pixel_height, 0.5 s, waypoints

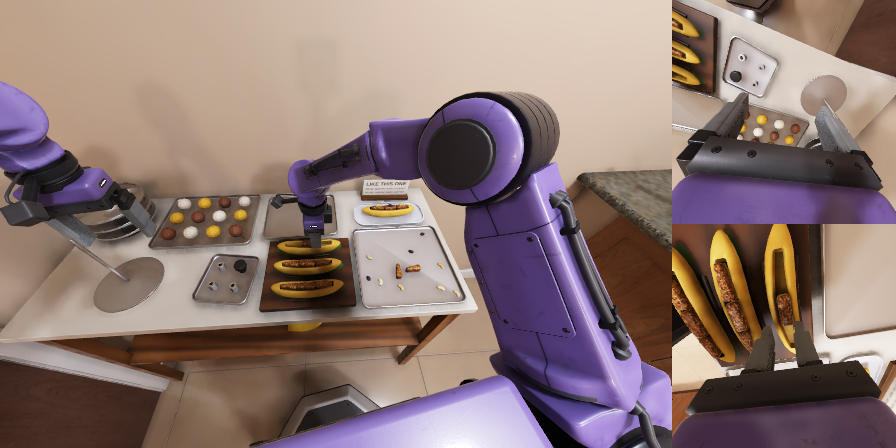R -56 506 397, -1 100 0, -7 0 100, 29. L -407 326 270, 0 100 0, -98 0 -22, 94. Base. Camera 591, 0 74 67, 100 0 0

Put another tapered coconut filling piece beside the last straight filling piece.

R368246085500493499500 L117232265500500500500 B500500500
